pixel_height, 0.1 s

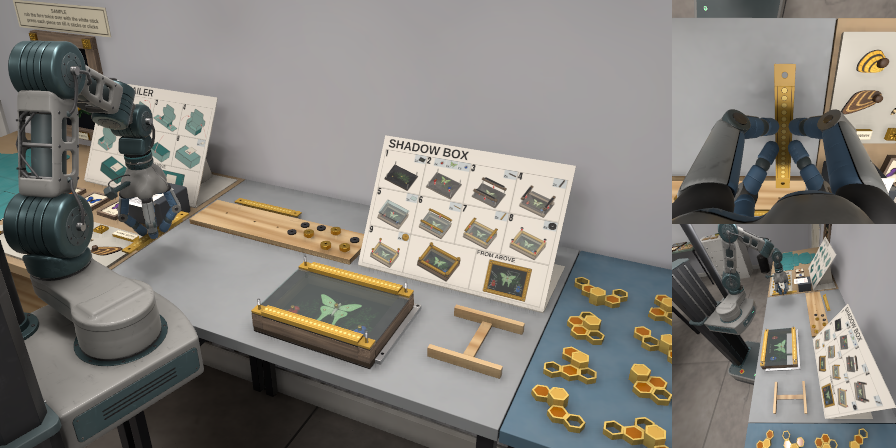R -452 752 1375, 0 100 1, -28 -1 96, 25, tips 0 -22 155, 22 0 155, 0 21 156, -23 0 155. Base. Camera 846, -2 48 88, 100 4 0

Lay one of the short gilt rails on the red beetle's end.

R168225113499500500485t500511495i482500491m500483491r516500492 B500500500
